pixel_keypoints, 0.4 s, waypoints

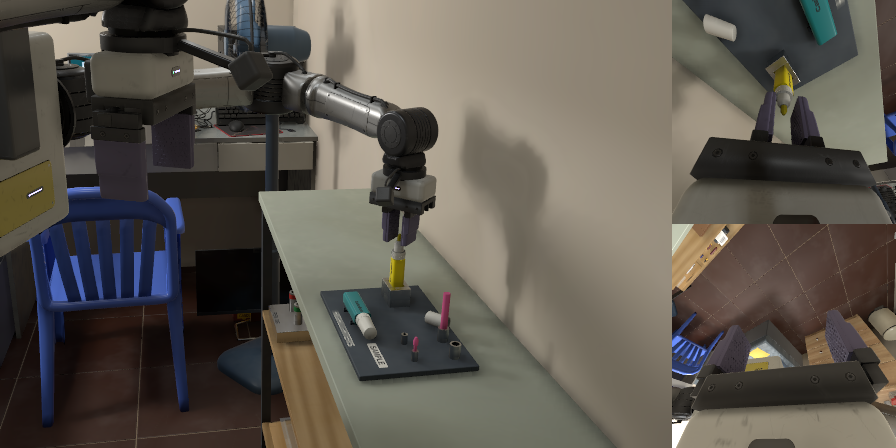R -164 -49 643, -4 94 34, -18 33 -93, 94. L 106 17 1206, -4 94 34, -84 -21 49, 22. Base. Camera 1377, 4 -94 -34

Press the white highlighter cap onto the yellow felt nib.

R308207500 L573380484552484485583492485 B500500500
